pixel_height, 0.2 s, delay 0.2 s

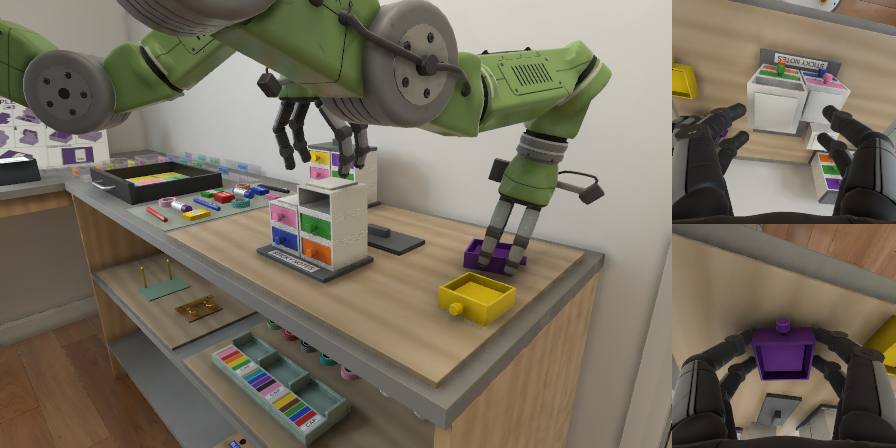R 248 244 579, -19 98 10, -49 0 -87, 65, tips 18 -40 147, 18 40 147, -18 40 147, -18 -40 147. L -22 101 605, 11 98 14, -79 0 62, 85, tips 18 51 147, 18 -50 147, -18 -51 147, -18 50 147. Base. Camera 275, -1 32 95, 100 2 0

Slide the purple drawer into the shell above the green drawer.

R501252030500500500483t500505499i500491499m500491499r500509499 L324154174496467502501t500500500i500500500m500499500r500500500 B500500500
